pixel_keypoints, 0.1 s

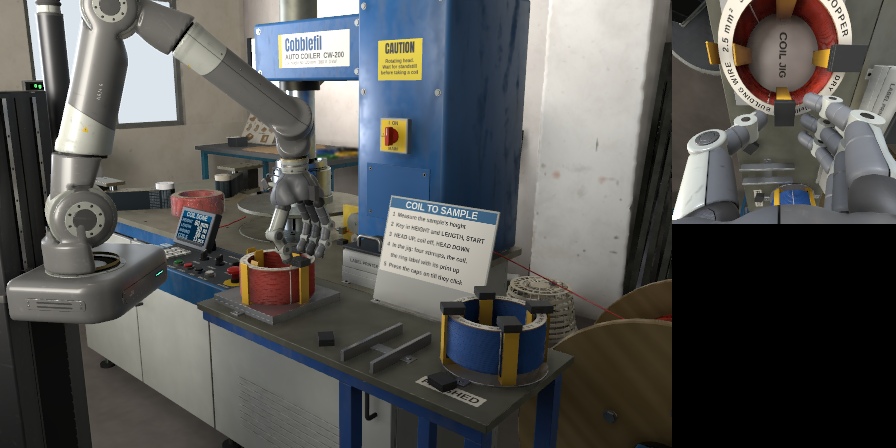R -81 56 1321, 3 96 28, 70 -22 68, 45, tips 0 -35 175, 30 33 178, 0 33 178, -30 33 178. Base. Camera 496, -1 -97 -23

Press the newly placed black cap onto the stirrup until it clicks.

R463448504453533502477522505t500500500i500500500m500500500r500500500 B500500500
